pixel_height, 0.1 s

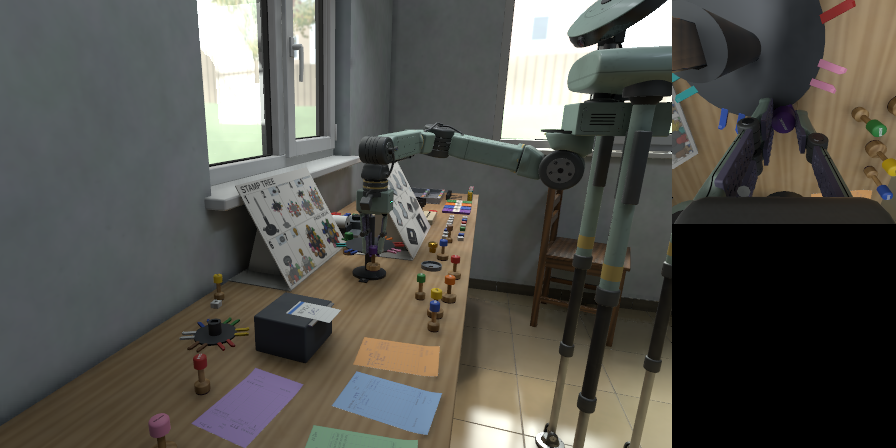R 100 327 1029, 0 100 0, 92 0 -39, 23. Base. Camera 436, 0 25 97, 100 0 0

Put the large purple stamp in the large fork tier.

R373245108500500500511 B500500500
